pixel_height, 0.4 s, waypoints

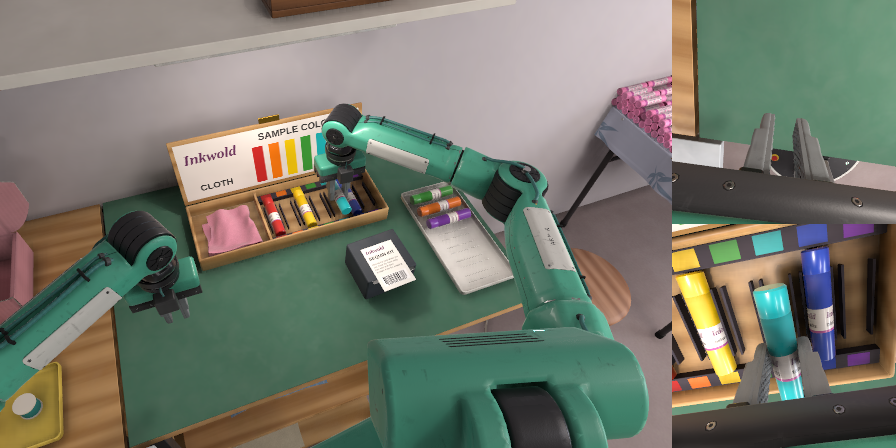R 40 843 772, 0 100 -1, 93 0 37, 25. L -251 750 390, 0 100 -1, 93 0 37, 18. Camera 913, 3 78 62, 100 -4 0

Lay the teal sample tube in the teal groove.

R334195036500500500475 L175312162
